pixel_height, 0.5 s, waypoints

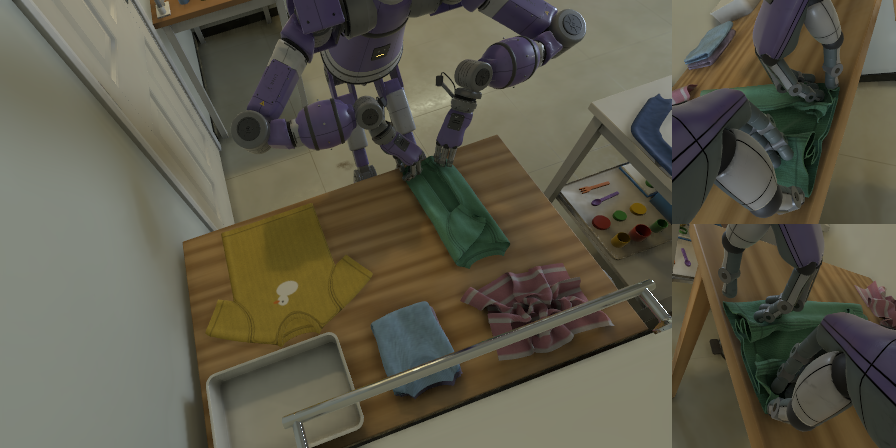R 103 856 658, 0 100 0, 89 0 -45, 6, tips 15 36 124, 21 57 124, 4 58 125, -12 54 122. L 209 847 695, 0 100 0, 45 0 90, 29, tips 15 -25 124, 21 -69 125, 4 -69 125, -13 -69 122. Base. Camera 872, -10 86 50, 99 11 0

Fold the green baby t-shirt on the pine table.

R405169015500500500499t500502500i500500501m500499500r500500500 L442155020499502500501t500501500i501500500m500500500r500499500 B500500500
